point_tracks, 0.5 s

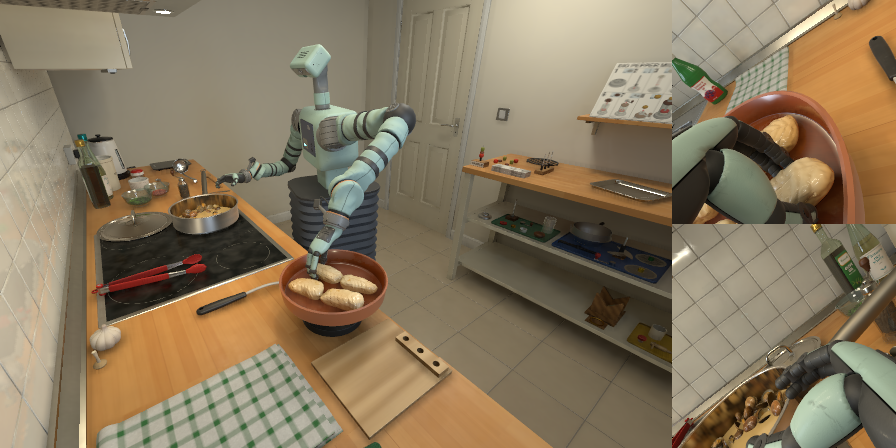R -473 -169 1348, 1 53 -85, -100 1 -1, 47, tips 13 10 105, 17 69 106, 3 69 105. L -46 113 783, -9 87 48, 45 -40 80, 32, tips 13 -16 105, 18 -59 106, 3 -61 106. Base. Camera 1437, -1 -90 -44
0: (232.0, 172.5, 1.450)
1: (232.4, 183.4, 1.348)
2: (216.8, 183.6, 1.348)
3: (0.013, 0.010, 0.105)
4: (0.017, 0.069, 0.106)
5: (0.003, 0.069, 0.105)
10: (319.7, 226.4, 0.725)
11: (321.5, 263.1, 0.804)
12: (311.3, 273.8, 0.762)
13: (0.013, -0.016, 0.105)
14: (0.018, -0.059, 0.106)
15: (0.003, -0.061, 0.106)
base: (0.000, 0.000, 0.000)

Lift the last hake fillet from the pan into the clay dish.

0: (232.0, 172.5, 1.450)
1: (232.4, 183.4, 1.348)
2: (216.7, 183.6, 1.348)
3: (0.013, 0.009, 0.105)
10: (319.7, 226.3, 0.725)
11: (322.6, 261.9, 0.808)
12: (310.0, 275.0, 0.757)
13: (0.013, -0.011, 0.105)
14: (0.018, -0.067, 0.106)
15: (0.003, -0.067, 0.106)
